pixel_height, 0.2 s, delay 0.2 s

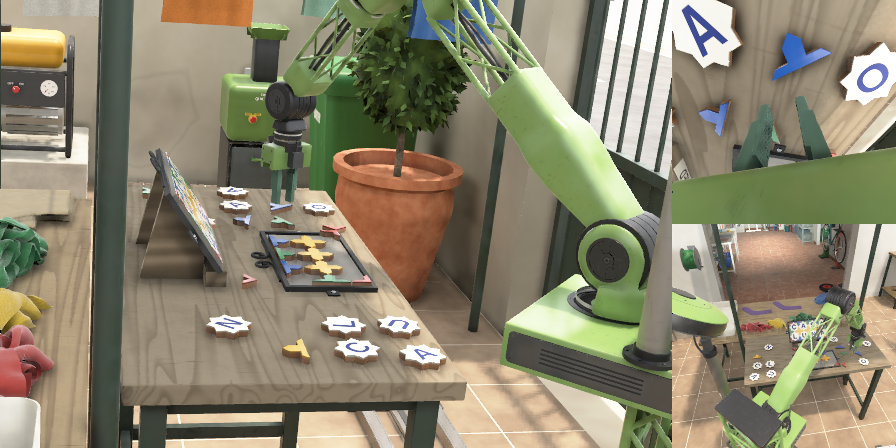R -63 661 2303, 0 100 -1, 75 0 66, 30. Base. Camera 699, 3 29 96, 100 -9 0

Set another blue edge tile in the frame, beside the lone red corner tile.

R275198030500481500500 B500500500
